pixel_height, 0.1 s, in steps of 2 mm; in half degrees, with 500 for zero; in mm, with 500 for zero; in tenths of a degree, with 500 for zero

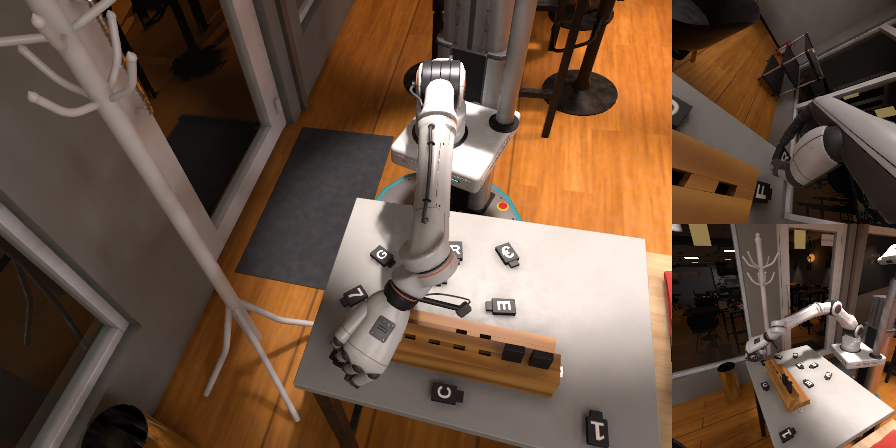R -85 968 377, -41 90 14, -46 -8 -88, 16, tips 21 41 176, 22 93 177, 9 64 89, -15 60 80, -31 60 72. Base. Camera 1900, -11 79 60, 99 13 0

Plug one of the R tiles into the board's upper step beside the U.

R373353486484522492485t501512497i502487497m500500500r500501499l501500500 B500500500
